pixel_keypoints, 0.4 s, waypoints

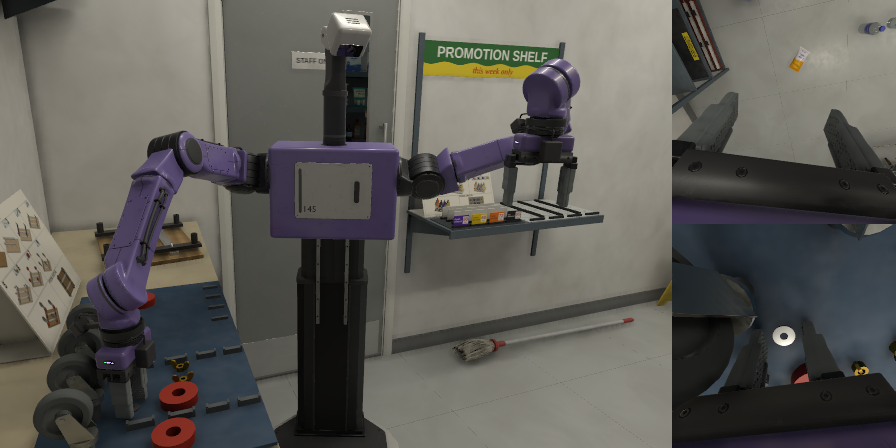R -357 310 816, -1 96 27, 8 -27 96, 39. L 383 -48 897, -2 96 27, 100 2 0, 94. Base. Camera 550, 2 -96 -27

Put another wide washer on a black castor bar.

R289674501291777512302754490 L705367500 B500500500
